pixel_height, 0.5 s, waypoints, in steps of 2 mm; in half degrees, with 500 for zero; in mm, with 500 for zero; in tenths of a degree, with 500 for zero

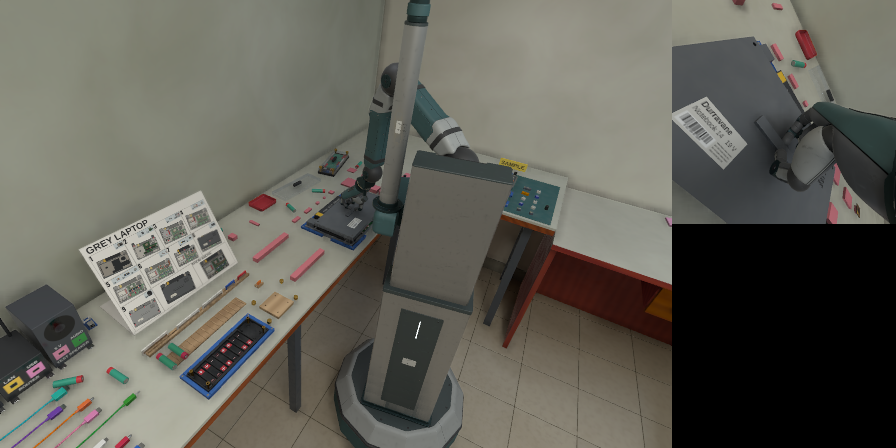R 124 881 1334, 27 95 15, -87 17 47, 4, tips 18 34 107, 18 60 107, 6 45 62. Base. Camera 1737, 3 58 81, 100 -5 0

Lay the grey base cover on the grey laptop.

R353212420501500501496t501517490i504484489m500500500 B500500500
